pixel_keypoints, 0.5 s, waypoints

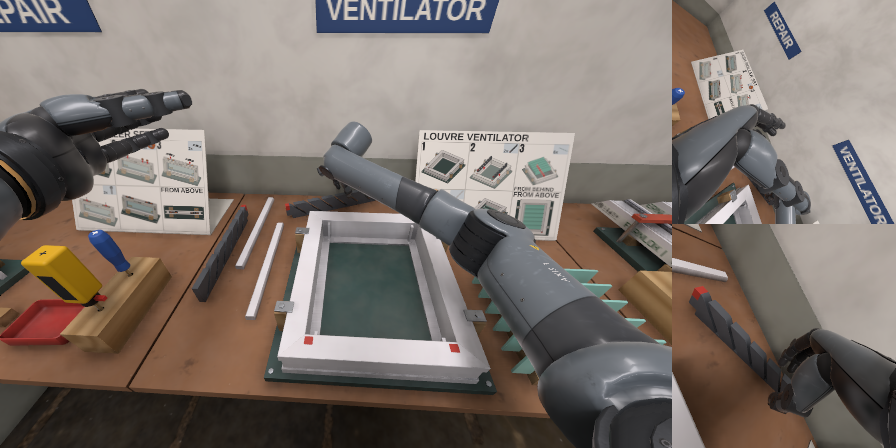R 25 -110 787, 22 69 69, -38 -59 71, 42, tips 17 18 124, 26 76 124, 6 76 124, -13 40 67. L -201 -135 286, 63 -54 56, 75 24 -62, 96, tips 17 13 122, 29 -106 123, 6 -107 125, -18 -107 121. Base. Camera 494, 0 -77 -63

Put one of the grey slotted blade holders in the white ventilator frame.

R492386529496448515488432523t500500500i500500500m500500500r500500500 L181377499 B500500500
